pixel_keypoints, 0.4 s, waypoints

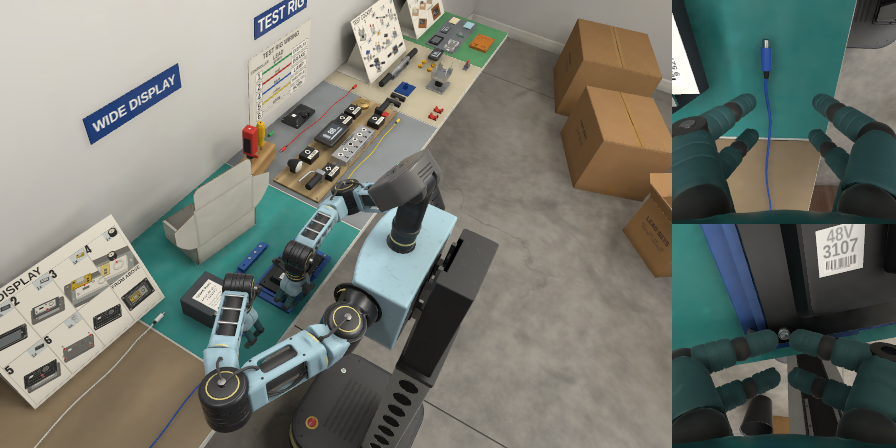R -127 230 1494, -11 66 74, 66 -51 55, 7, tips 19 -12 108, 19 12 108, -19 11 108, -19 -11 108. L -257 297 1340, -11 66 74, 87 42 -24, 47, tips 19 32 131, 19 -32 131, -19 -32 131, -19 32 131. Base. Camera 1299, 11 -66 -74

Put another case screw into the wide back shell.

R459575496453615494461605498t500499501i500501501m500501501r500498501 Lt500501500i500501500m500500500r500500500 B500500500
